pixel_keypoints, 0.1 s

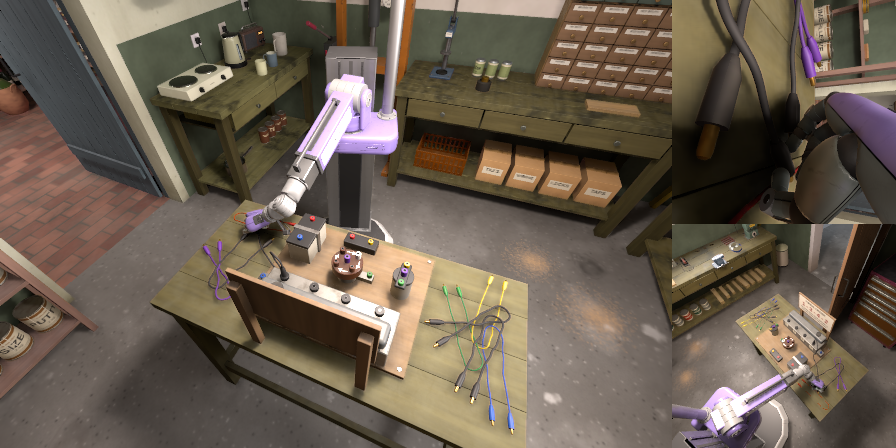R -323 21 1262, -21 19 96, -92 29 -26, 5, tips 18 31 104, 18 66 106, 6 36 87, -8 32 79, -18 32 71. Base. Camera 1762, -2 -69 -72

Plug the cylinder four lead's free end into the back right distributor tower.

R419501499422508498419509501t500505501i501495499m500499500r500500500l500500500 B500500500
